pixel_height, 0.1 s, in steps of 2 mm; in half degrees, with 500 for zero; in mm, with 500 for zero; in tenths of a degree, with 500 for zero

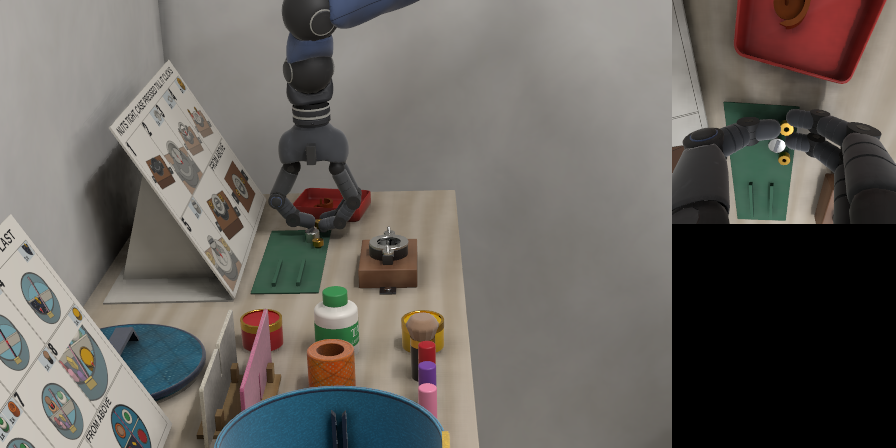R -59 643 1683, 0 100 0, 100 0 -6, 5, tips 0 -16 158, 15 12 160, -15 12 160. Base. Camera 1459, -2 36 93, 100 5 0

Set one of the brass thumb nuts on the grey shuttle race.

R318216417503482505497t500502499i500497499m500498499 B500500500
